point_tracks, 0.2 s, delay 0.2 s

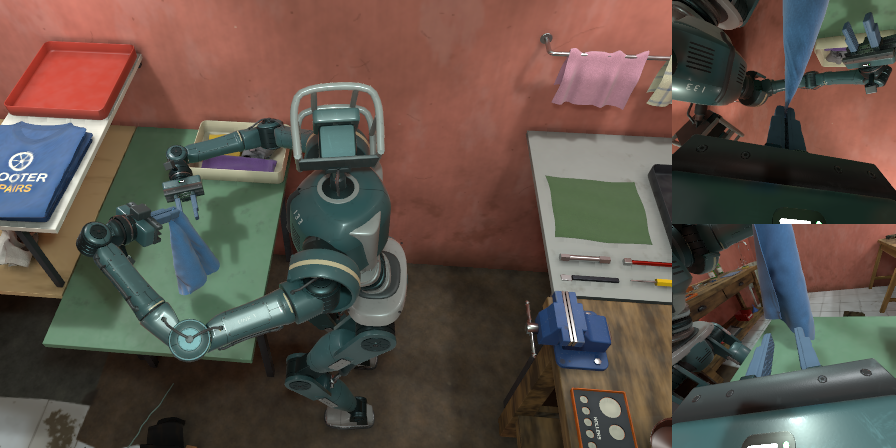R -424 -21 1653, 28 87 -42, -96 23 -17, 30. L -396 -27 1387, 60 -29 74, -75 -52 41, 2. Base. Camera 2274, -1 -61 -79
0: (181.2, 181.0, 1.703)
1: (196.9, 213.7, 1.657)
2: (179.6, 217.6, 1.649)
10: (128.6, 226.4, 1.298)
11: (168.8, 209.6, 1.392)
12: (174.6, 214.2, 1.383)
base: (0.000, 0.000, 0.000)

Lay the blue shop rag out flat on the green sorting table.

0: (179.9, 184.5, 1.694)
1: (198.3, 216.5, 1.651)
2: (179.9, 221.4, 1.640)
10: (128.6, 226.4, 1.298)
11: (169.1, 209.8, 1.391)
12: (174.4, 214.0, 1.383)
